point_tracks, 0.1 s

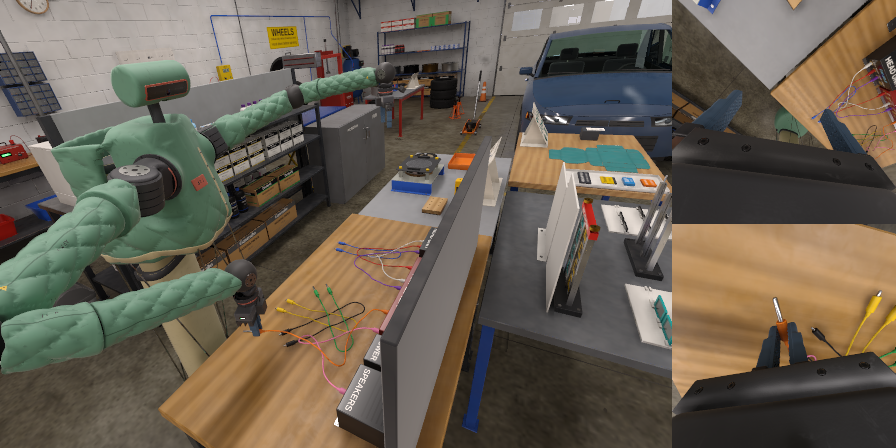R -239 320 972, 10 87 49, 9 -50 86, 12. L 234 -475 1496, 9 87 49, 10 48 -87, 110. Base. Camera 814, -10 -87 -49
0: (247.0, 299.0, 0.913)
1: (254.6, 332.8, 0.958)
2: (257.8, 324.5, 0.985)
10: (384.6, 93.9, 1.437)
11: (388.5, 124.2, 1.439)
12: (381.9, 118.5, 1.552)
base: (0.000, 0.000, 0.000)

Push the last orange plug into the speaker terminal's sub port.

0: (253.9, 303.0, 0.884)
1: (263.3, 335.9, 0.935)
2: (262.5, 330.9, 0.952)
10: (384.8, 94.0, 1.437)
11: (388.7, 124.3, 1.439)
12: (382.0, 118.6, 1.553)
